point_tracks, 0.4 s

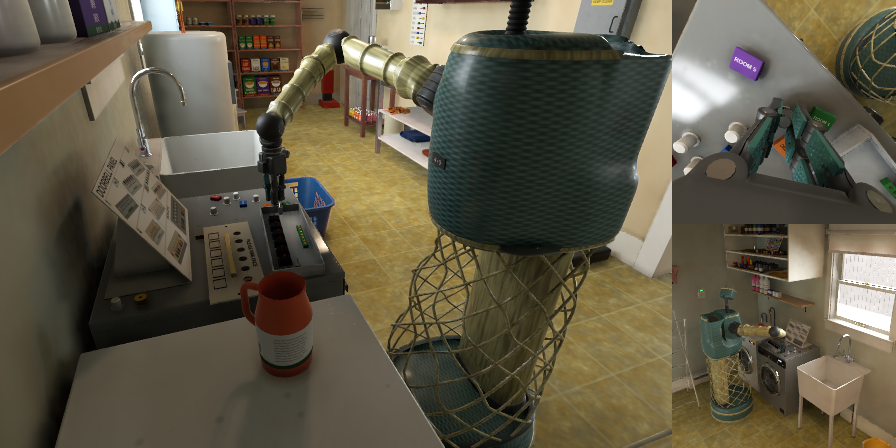R -204 -95 1322, -1 88 48, 70 35 -62, 15. Base. Camera 573, 1 -88 -47
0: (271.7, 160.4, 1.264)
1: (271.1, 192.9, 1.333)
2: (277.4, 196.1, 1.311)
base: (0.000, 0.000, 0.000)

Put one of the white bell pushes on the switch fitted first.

0: (271.2, 151.0, 1.236)
1: (271.8, 185.5, 1.300)
2: (275.7, 187.1, 1.288)
